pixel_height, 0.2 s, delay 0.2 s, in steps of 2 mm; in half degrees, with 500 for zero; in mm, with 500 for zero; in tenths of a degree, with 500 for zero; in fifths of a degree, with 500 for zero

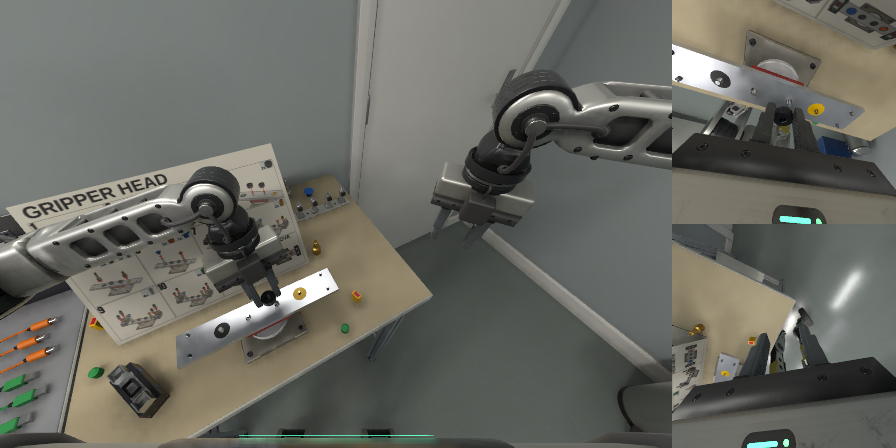R 201 306 241, 0 100 0, 91 0 -42, 42. L -128 395 174, 16 96 -22, 83 0 57, 25. Base. Head 0 49. Camera 1359, 0 75 66, 100 0 0

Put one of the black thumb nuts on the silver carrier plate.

R450234526500500500500 L265294481500500500475 B500500477 E500500
